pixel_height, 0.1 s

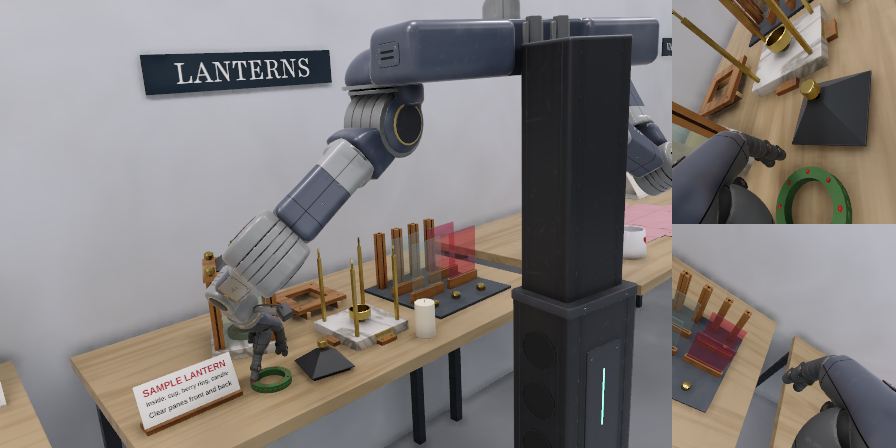R 548 176 1427, 0 100 0, -49 0 87, 96, tips 15 -12 123, 24 105 124, 6 106 125, -10 40 66, -22 39 59. L -187 544 1066, -9 99 4, -38 0 -93, 96, tips 15 12 123, 24 -105 125, 7 -106 125, -10 -41 66, -21 -39 60. Base. Camera 591, -2 23 97, 100 8 0

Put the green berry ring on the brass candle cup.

R553144414t500500500i499500500m500500500r500500500l500500500 L268364040t500500501i500499500m500500500l500500500 B500500500
